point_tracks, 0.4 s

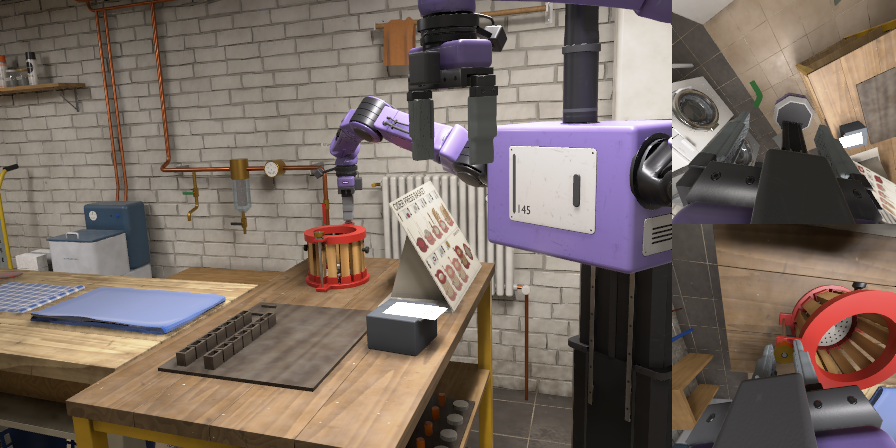R 38 -26 1851, 6 98 19, -10 19 -98, 27. L 136 -86 718, 6 98 19, -49 -14 86, 94. Base. Camera 494, -6 -98 -19
0: (345.5, 175.4, 1.828)
1: (348.2, 213.1, 1.874)
2: (347.0, 215.9, 1.828)
10: (447.4, 45.7, 0.696)
11: (420.0, 149.2, 0.767)
12: (483.4, 152.4, 0.669)
base: (0.000, 0.000, 0.000)

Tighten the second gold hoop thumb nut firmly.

0: (344.8, 175.8, 1.828)
1: (348.8, 214.4, 1.858)
2: (345.0, 215.5, 1.843)
10: (446.5, 46.1, 0.695)
11: (419.2, 149.6, 0.766)
12: (482.5, 152.8, 0.668)
